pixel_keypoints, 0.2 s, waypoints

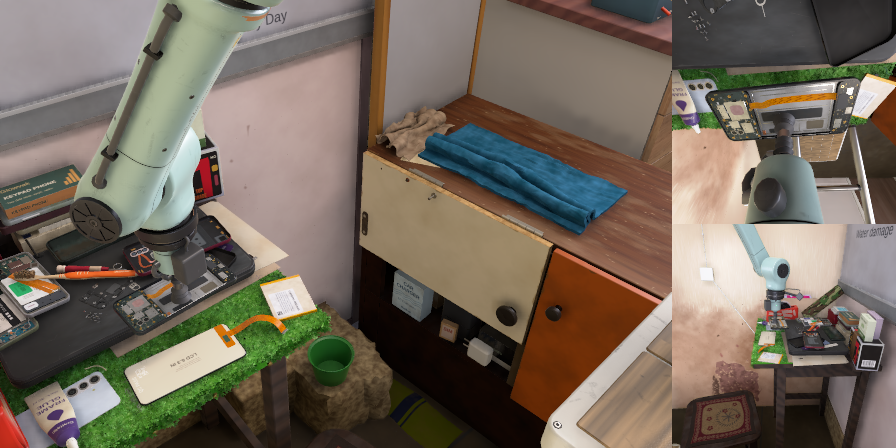R -187 89 756, -1 79 62, 63 -48 61, 0. Camera 616, 1 -79 -62

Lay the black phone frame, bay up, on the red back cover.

R329443551339566546350553546
